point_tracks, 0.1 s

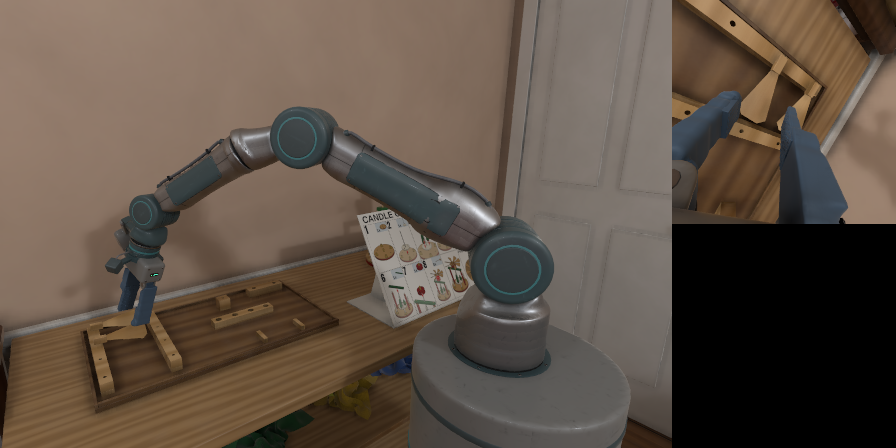R -481 190 914, -39 88 28, -72 -48 50, 52. Base. Camera 507, 0 -97 -25
0: (139.1, 261.0, 0.880)
1: (133.6, 314.7, 0.896)
2: (119.1, 296.4, 0.932)
base: (0.000, 0.000, 0.000)

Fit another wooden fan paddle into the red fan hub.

0: (140.0, 264.8, 0.882)
1: (134.4, 318.3, 0.898)
2: (119.8, 299.8, 0.934)
